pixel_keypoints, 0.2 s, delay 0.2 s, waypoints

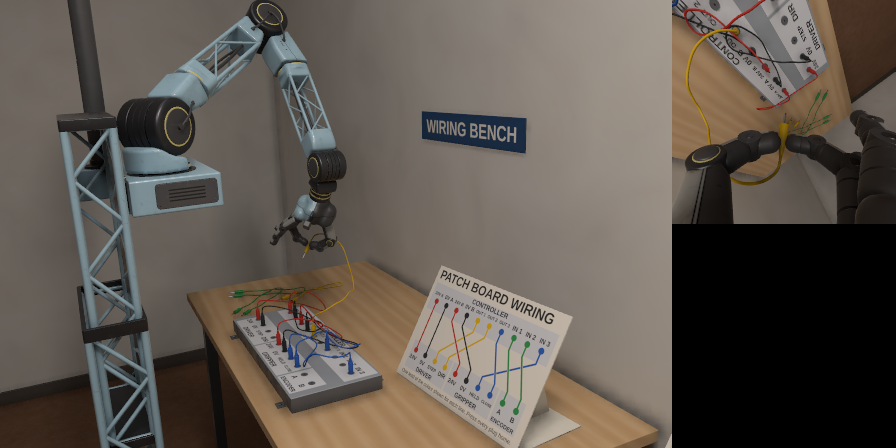R -83 63 1779, -21 79 58, -93 -35 14, 4, tips 0 -16 159, 30 95 176, 0 12 159, -30 107 171. Base. Camera 765, -5 -97 -24

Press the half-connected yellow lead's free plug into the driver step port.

R466517466464553483458551481t500515490i500500500m500478486r500501499 B500500500
